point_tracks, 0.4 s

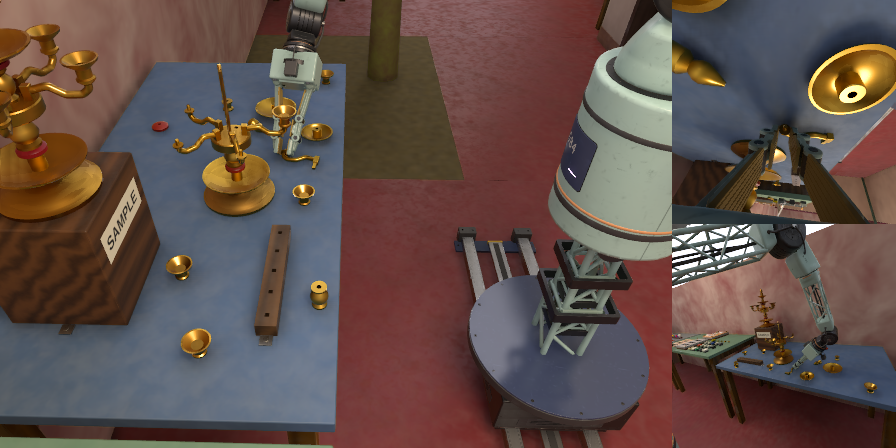R -134 -203 1351, -15 99 -2, 98 15 -15, 21. Base. Camera 784, 0 -74 -67
0: (290.8, 99.9, 1.354)
1: (276.4, 144.1, 1.354)
2: (291.4, 146.0, 1.348)
base: (0.000, 0.000, 0.000)

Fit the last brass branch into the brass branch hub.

0: (287.9, 85.3, 1.318)
1: (277.9, 132.0, 1.332)
2: (285.2, 133.0, 1.327)
